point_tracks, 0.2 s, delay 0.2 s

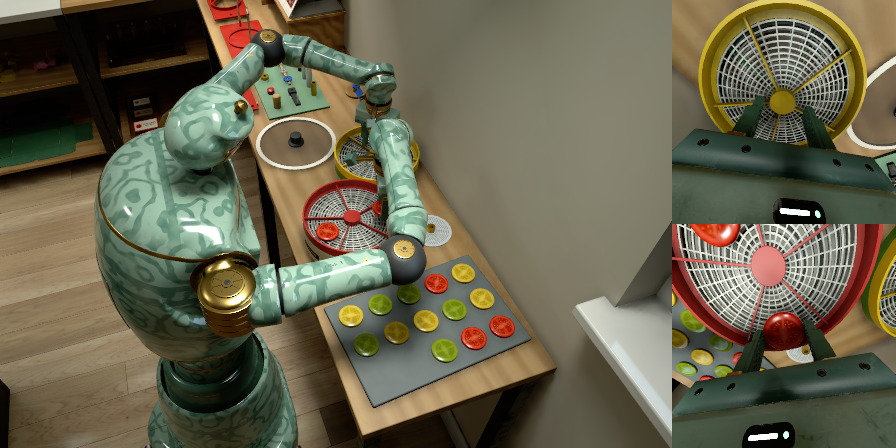R 115 -44 1346, 0 66 75, -2 -75 66, 54. L 111 -220 1567, 1 67 74, -88 -34 32, 54. Base. Camera 1107, 0 -67 -75
0: (387.1, 167.5, 1.255)
1: (384.5, 216.1, 1.321)
2: (382.2, 193.4, 1.370)
10: (377.0, 108.0, 1.478)
11: (362.9, 139.6, 1.579)
12: (387.1, 147.6, 1.556)
base: (0.000, 0.000, 0.000)

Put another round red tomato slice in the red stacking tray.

0: (386.1, 174.0, 1.268)
1: (383.5, 221.7, 1.334)
2: (381.3, 199.0, 1.382)
10: (377.1, 108.1, 1.479)
11: (362.9, 139.7, 1.580)
12: (387.1, 147.7, 1.556)
